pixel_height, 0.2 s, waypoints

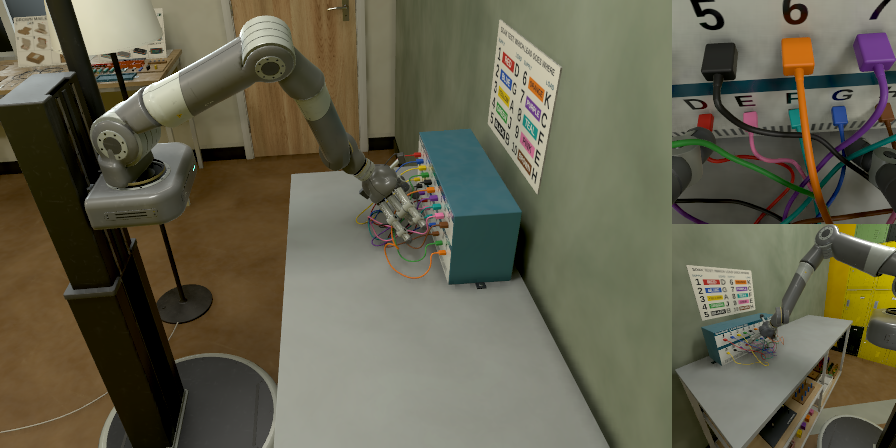R 179 796 1261, 74 67 2, -5 7 -100, 103, tips 0 -67 176, 30 122 159, 0 59 178, -30 121 159. Base. Camera 893, -3 55 83, 100 5 0

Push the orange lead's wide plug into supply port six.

R414206096500500500494t500503500i500501500m500495500r500501499 B500500500
